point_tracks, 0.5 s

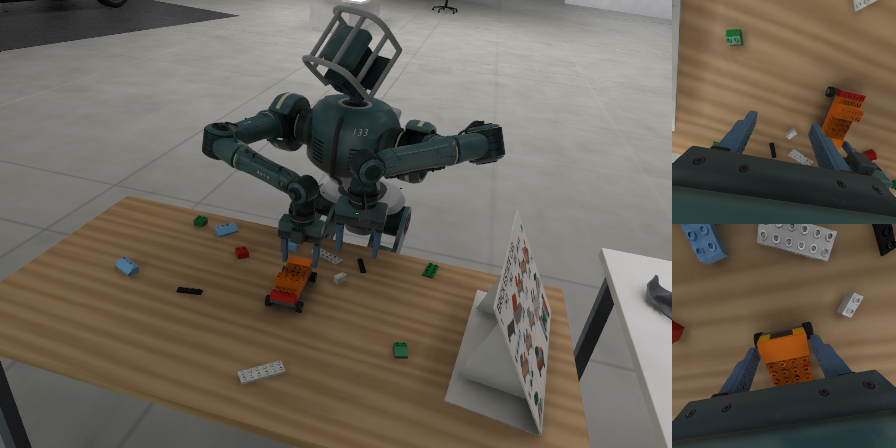R -95 95 1341, -7 86 50, 97 18 -16, 72. L 49 58 1170, -8 86 50, -97 -18 16, 73. Base. Camera 828, 7 -86 -50
0: (300.9, 219.7, 1.280)
1: (282.6, 255.5, 1.348)
2: (315.7, 262.1, 1.334)
10: (361.4, 202.3, 1.110)
11: (336.6, 244.3, 1.177)
12: (375.6, 251.9, 1.162)
base: (0.000, 0.000, 0.000)

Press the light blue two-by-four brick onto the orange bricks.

0: (292.3, 206.4, 1.285)
1: (274.6, 240.7, 1.361)
2: (307.3, 251.2, 1.329)
10: (350.3, 198.2, 1.150)
11: (327.0, 236.7, 1.227)
12: (364.5, 248.6, 1.194)
